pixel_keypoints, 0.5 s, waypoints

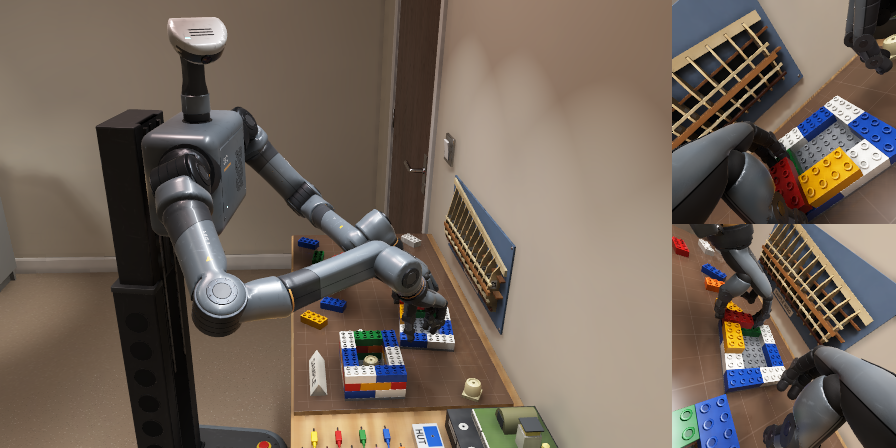R 189 237 1268, -2 92 40, 77 -24 60, 42, tips 17 17 124, 26 76 124, 6 76 125, -13 40 66. L 197 196 1468, -1 92 39, -100 -4 6, 60, tips 16 -8 124, 27 -84 125, 6 -85 125, -13 -42 58. Base. Camera 825, 2 -92 -40

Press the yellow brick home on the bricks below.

R588587500574663502591651498t500500500i500500500m500499500r500500499 L578552499562613499588615500t502493500i500504500m500503500r500501501 B500500500
